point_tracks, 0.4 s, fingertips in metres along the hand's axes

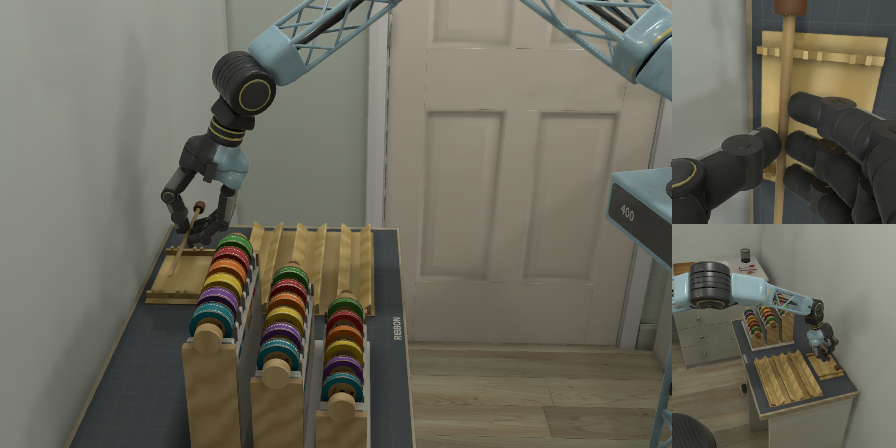R -251 3 1430, -38 82 43, 93 35 14, 1, tips 0 -14 175, 30 11 178, 0 11 177, -30 10 177. Base. Camera 727, 0 -90 -44
0: (212.4, 166.1, 1.378)
1: (185.0, 222.6, 1.428)
2: (196.6, 226.9, 1.431)
3 thumb: (0.000, -0.014, 0.175)
4 index: (0.030, 0.011, 0.178)
5 middle: (0.000, 0.011, 0.177)
6 ring: (-0.030, 0.010, 0.177)
base: (0.000, 0.000, 0.000)

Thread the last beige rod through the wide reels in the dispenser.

0: (243.6, 133.7, 1.321)
1: (223.7, 197.6, 1.373)
2: (235.4, 200.4, 1.375)
3 thumb: (0.000, 0.005, 0.166)
4 index: (0.030, 0.001, 0.174)
5 middle: (0.000, 0.001, 0.174)
6 ring: (-0.030, 0.001, 0.174)
